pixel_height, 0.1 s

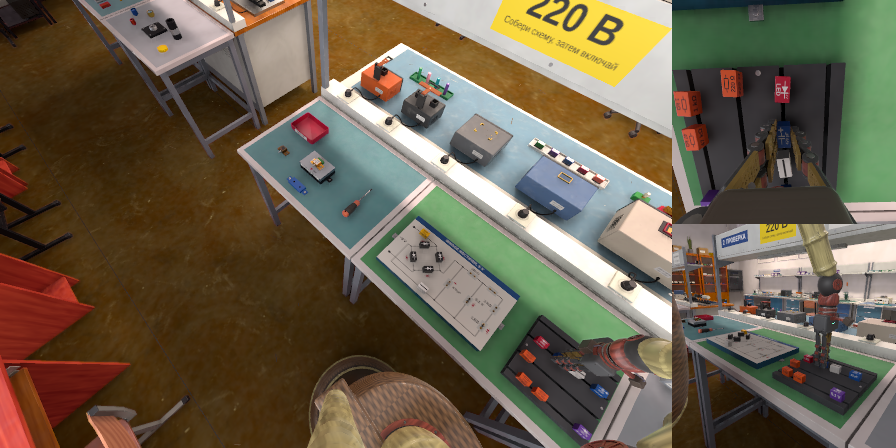R 726 1008 27, -1 100 -1, 72 1 70, 20. Base. Camera 1054, 0 89 45, 100 1 0

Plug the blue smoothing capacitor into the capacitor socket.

R564358052500500500481 B500500500
